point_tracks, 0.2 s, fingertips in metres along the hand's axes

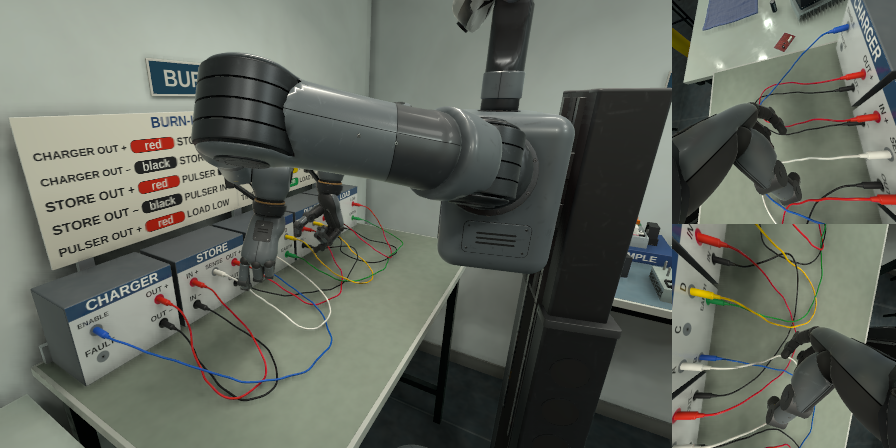R -69 47 906, -61 78 -12, 62 56 55, 40, tips 17 8 117, 27 85 119, 6 44 75, -13 40 67. L -165 99 759, -9 65 75, 11 -74 66, 40, tips 17 -8 117, 27 -85 118, 6 -44 74, -13 -40 66. Base. Camera 495, 0 -94 -33
0: (336.5, 204.6, 0.921)
1: (299.6, 235.1, 0.889)
2: (315.4, 247.9, 0.922)
3 thumb: (0.017, 0.008, 0.117)
4 index: (0.027, 0.085, 0.119)
5 middle: (0.006, 0.044, 0.075)
6 ring: (-0.013, 0.040, 0.067)
10: (252.2, 234.2, 0.669)
11: (260.5, 258.4, 0.779)
12: (253.2, 282.1, 0.740)
13 thumb: (0.017, -0.008, 0.117)
14 index: (0.027, -0.085, 0.118)
15 middle: (0.006, -0.044, 0.074)
16 ring: (-0.013, -0.040, 0.066)
base: (0.000, 0.000, 0.000)

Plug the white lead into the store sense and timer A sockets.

0: (343.5, 202.4, 0.914)
1: (306.7, 233.2, 0.883)
2: (322.4, 246.1, 0.916)
3 thumb: (0.017, 0.008, 0.116)
5 middle: (0.006, 0.044, 0.074)
6 ring: (-0.013, 0.040, 0.066)
10: (256.5, 233.3, 0.654)
11: (264.5, 258.3, 0.764)
12: (257.3, 282.3, 0.724)
15 middle: (0.006, -0.044, 0.075)
16 ring: (-0.013, -0.040, 0.065)
